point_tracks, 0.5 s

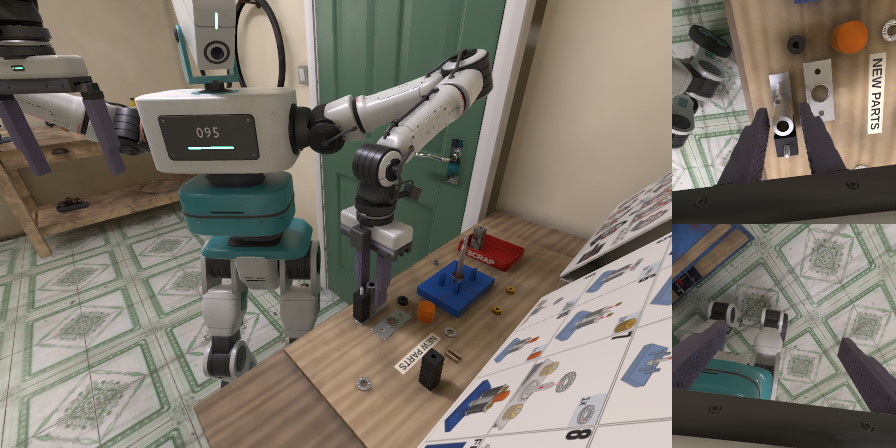R -442 -98 521, 3 88 48, -100 0 6, 128. L 70 135 597, 2 88 48, 66 35 -67, 34. Camera 1309, -2 -88 -48
0: (43.3, 89.9, 0.463)
1: (118.5, 165.7, 0.516)
2: (36.8, 166.4, 0.525)
10: (373.0, 239.8, 0.539)
11: (381.3, 298.9, 0.578)
12: (360.9, 285.1, 0.615)

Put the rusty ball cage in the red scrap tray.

0: (43.1, 90.1, 0.463)
1: (118.4, 165.8, 0.516)
2: (36.8, 166.6, 0.525)
10: (373.8, 225.7, 0.526)
11: (382.1, 287.2, 0.565)
12: (361.3, 273.8, 0.602)
